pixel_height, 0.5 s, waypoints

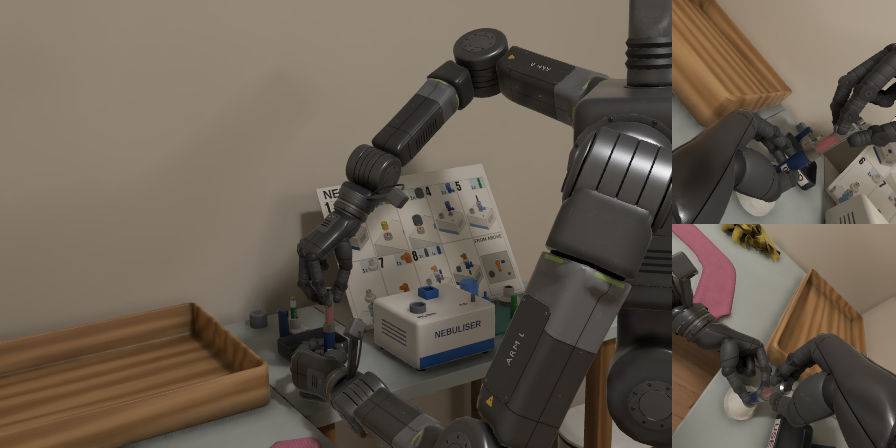R -33 442 1262, 0 100 2, -88 1 -48, 7, tips 15 33 124, 24 53 126, 6 56 125, -10 43 56, -22 42 51. L -39 531 1257, 23 10 97, 97 0 -23, 13, tips 16 -31 125, 24 -59 126, 7 -60 126, -10 -43 56, -22 -42 51. Base. Camera 600, -1 25 97, 100 5 0

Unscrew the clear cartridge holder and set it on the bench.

R327296158500437500493t500512496i498494498m500494497r500500500l501499501 L326349068500500500487t497476491i497514495m499510496r500500500l501500501
